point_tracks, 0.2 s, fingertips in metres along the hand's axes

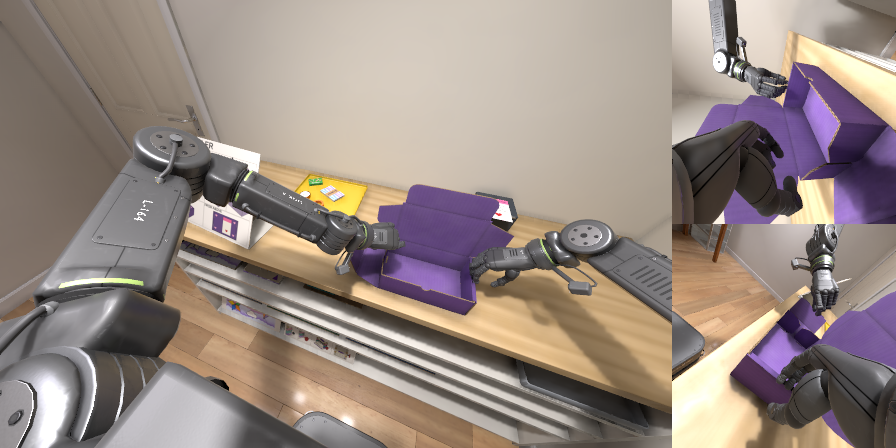R 368 141 549, -1 72 70, -92 -27 26, 26, tips 12 21 104, 18 58 106, 3 60 105, -10 59 102, -24 61 91. L 132 52 599, 22 12 97, -97 -1 23, 15, tips 14 -20 91, 14 -59 92, 5 -36 61, -8 -34 54, -18 -33 49. Base. Camera 565, 0 -72 -70
0: (512.9, 249.3, 0.466)
1: (495.5, 283.5, 0.543)
2: (474.9, 277.1, 0.556)
3 thumb: (0.012, 0.021, 0.104)
4 index: (0.018, 0.058, 0.106)
5 middle: (0.003, 0.060, 0.105)
6 ring: (-0.010, 0.059, 0.102)
7 little: (-0.024, 0.061, 0.091)
10: (383.8, 240.4, 0.483)
11: (377.7, 242.2, 0.603)
12: (391.2, 242.5, 0.595)
13 thumb: (0.014, -0.020, 0.091)
14 index: (0.014, -0.059, 0.092)
15 middle: (0.005, -0.036, 0.061)
16 ring: (-0.008, -0.034, 0.054)
17 little: (-0.018, -0.033, 0.049)
base: (0.000, 0.000, 0.000)

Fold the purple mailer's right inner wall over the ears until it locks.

0: (510.1, 251.3, 0.472)
1: (495.1, 285.3, 0.548)
2: (472.6, 278.5, 0.562)
4 index: (0.018, 0.064, 0.106)
5 middle: (0.003, 0.062, 0.106)
10: (382.8, 235.9, 0.480)
11: (377.0, 241.9, 0.599)
12: (390.8, 241.8, 0.591)
13 thumb: (0.014, -0.020, 0.090)
14 index: (0.014, -0.058, 0.092)
15 middle: (0.005, -0.036, 0.062)
17 little: (-0.017, -0.033, 0.049)
